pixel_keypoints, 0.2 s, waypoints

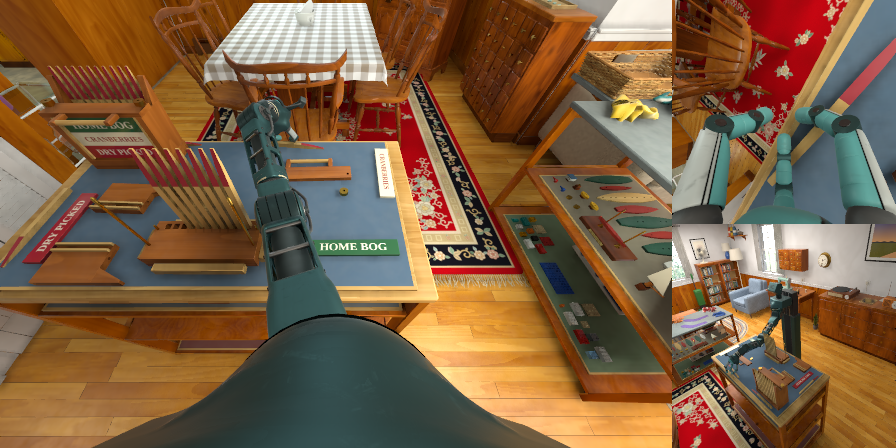R -171 -304 793, 6 4 100, -9 100 -4, 32, tips 0 -25 153, 21 12 152, -21 12 152. Base. Camera 1356, 0 -59 -81

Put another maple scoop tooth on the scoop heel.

R437341501449353501448381501t500500500i499500500m499501500
